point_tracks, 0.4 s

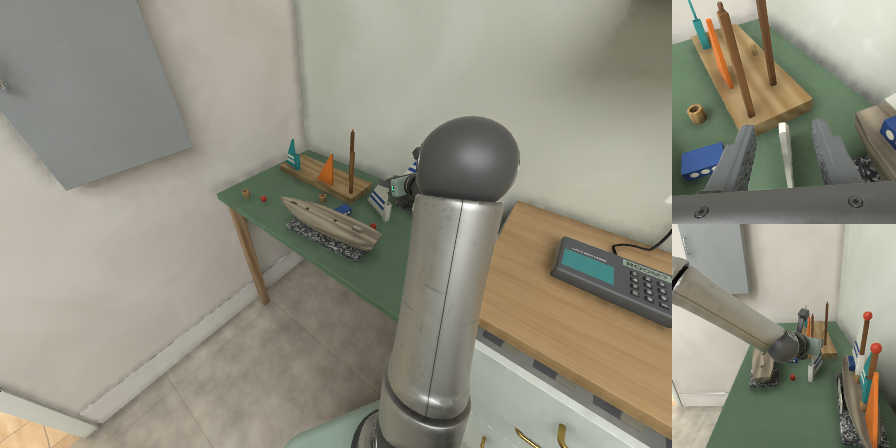R 171 -139 822, -36 -25 90, 92 -26 29, 44. Head -19 41. Camera 1392, 0 -75 -66
0: (412.1, 184.0, 0.714)
1: (379.9, 181.7, 0.813)
2: (397.2, 177.5, 0.832)
head: (-0.325, 0.720)

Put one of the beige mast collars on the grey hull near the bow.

0: (412.7, 174.6, 0.668)
1: (377.1, 172.9, 0.763)
2: (394.9, 168.2, 0.784)
head: (-0.326, 0.720)
